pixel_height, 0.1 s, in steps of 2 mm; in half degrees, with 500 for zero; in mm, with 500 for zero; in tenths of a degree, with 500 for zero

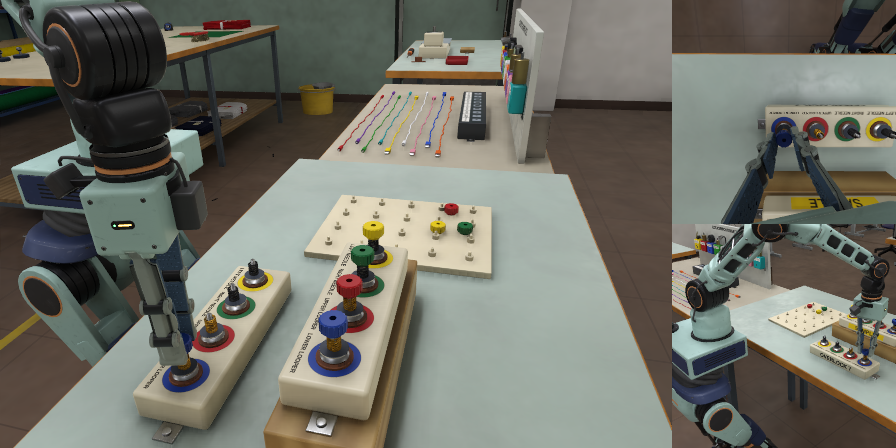R -177 324 394, 1 100 0, 0 0 100, 25. Base. Camera 1277, -2 46 89, 100 3 0

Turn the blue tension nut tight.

R177334476500555500497 B500500500
